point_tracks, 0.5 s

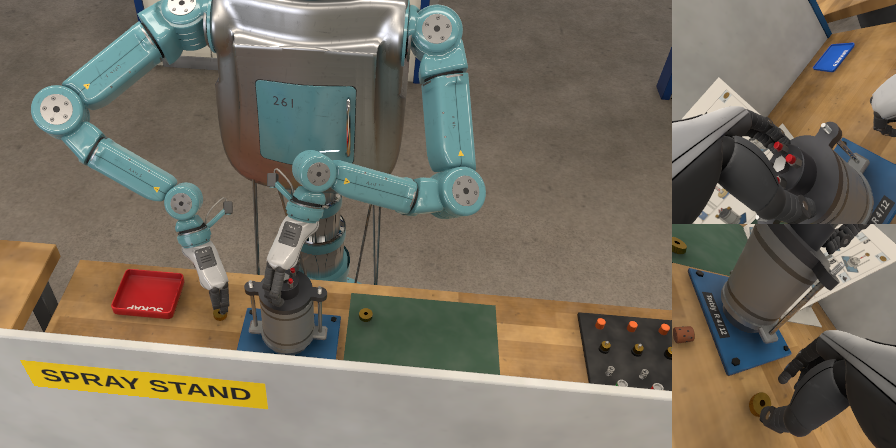R -239 156 1438, -1 70 71, 40 65 -64, 21, tips 15 22 124, 15 72 125, 6 44 74. L -94 108 1303, -1 70 71, 38 -65 65, 67, tips 15 -5 124, 24 -87 125, 6 -88 125. Base. Camera 1190, 1 -70 -71
0: (211.0, 260.3, 1.352)
1: (215.1, 292.1, 1.451)
2: (221.0, 306.5, 1.424)
3: (0.015, 0.022, 0.124)
4: (0.015, 0.072, 0.125)
5: (0.006, 0.044, 0.074)
10: (281.5, 236.7, 1.217)
11: (294.2, 265.1, 1.331)
12: (274.2, 298.4, 1.274)
13: (0.015, -0.005, 0.124)
14: (0.024, -0.087, 0.125)
15: (0.006, -0.088, 0.125)
base: (0.000, 0.000, 0.000)

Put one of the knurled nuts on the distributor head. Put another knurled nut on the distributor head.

0: (210.9, 260.2, 1.352)
1: (215.0, 292.0, 1.451)
2: (221.0, 306.5, 1.424)
5: (0.006, 0.044, 0.075)
10: (280.3, 218.4, 1.186)
11: (293.2, 249.3, 1.299)
12: (272.9, 282.3, 1.243)
13: (0.015, -0.006, 0.124)
15: (0.006, -0.087, 0.125)
